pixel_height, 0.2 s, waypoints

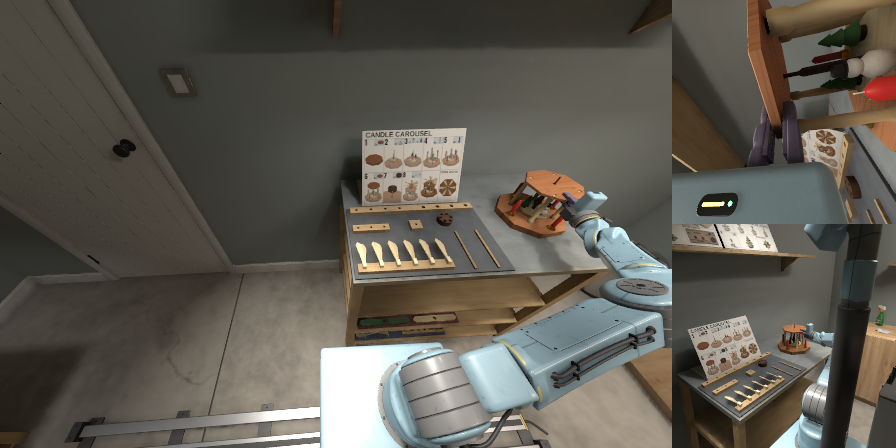R 786 507 588, 7 0 100, 0 100 0, 9. Base. Camera 661, 0 73 68, 100 0 0

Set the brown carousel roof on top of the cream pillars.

R562199151500500500491 B500500500
